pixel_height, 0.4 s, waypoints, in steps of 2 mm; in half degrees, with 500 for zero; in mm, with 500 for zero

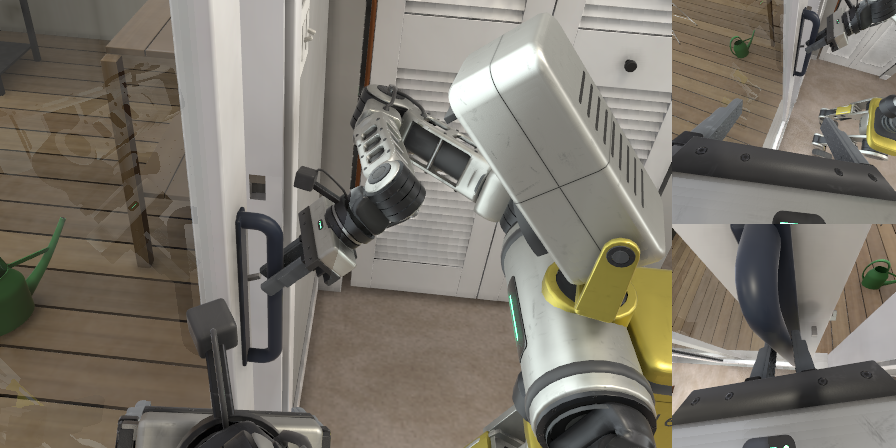R -54 608 643, -74 66 -10, -13 0 99, 22. L -64 439 301, -17 68 72, 98 15 10, 110. Camera 1703, 4 62 78, 100 -6 0

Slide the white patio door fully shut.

R283218548500520499494 L221417632500500500500
